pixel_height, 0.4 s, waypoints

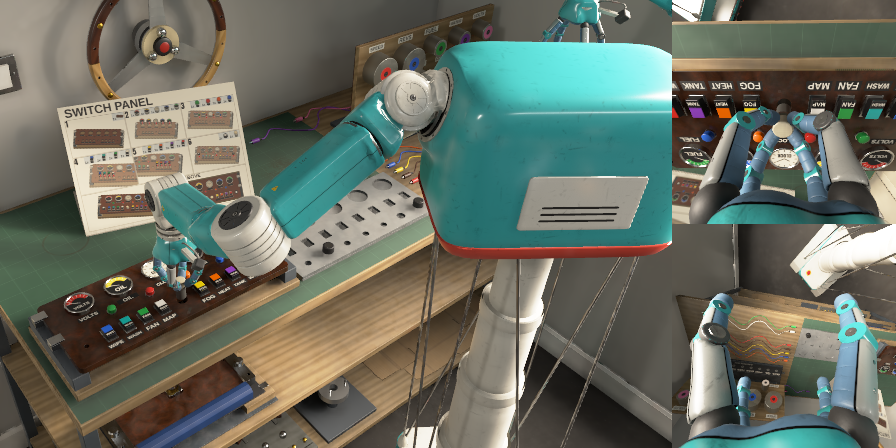R 536 637 1439, 0 100 0, -100 0 -9, 126, tips 0 -73 123, 72 0 123, 0 72 123, -72 0 123. L -254 992 1057, 1 100 2, -8 2 -100, 16, tips 0 14 123, 15 0 123, 0 -15 123, -14 0 123. Base. Camera 1111, 4 62 79, 100 -6 0

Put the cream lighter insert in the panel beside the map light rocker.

R568052474 L179283114501500500485t500486492i479500488m502521488r520500488 B500500500
